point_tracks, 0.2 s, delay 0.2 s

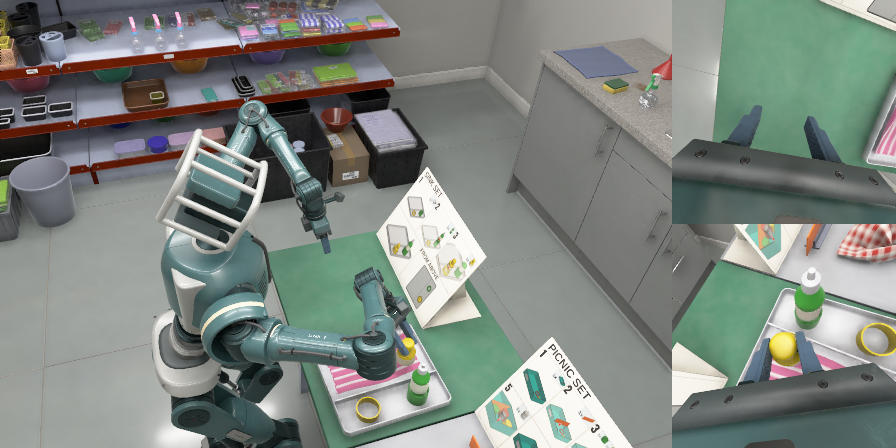R 189 319 1560, 51 83 25, -59 54 -61, 33. L -38 54 1792, 17 69 70, 32 63 -71, 60. Base. Camera 1390, 3 -74 -67
0: (384.9, 308.2, 1.530)
1: (412.2, 337.8, 1.575)
2: (401.9, 351.1, 1.544)
10: (314.8, 212.7, 1.708)
11: (326.7, 249.7, 1.764)
12: (318.6, 232.3, 1.820)
base: (0.000, 0.000, 0.000)

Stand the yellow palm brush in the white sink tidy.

0: (364.1, 323.6, 1.494)
1: (388.7, 360.6, 1.523)
2: (374.8, 370.3, 1.500)
10: (314.7, 212.7, 1.708)
11: (326.7, 249.7, 1.763)
12: (318.6, 232.3, 1.820)
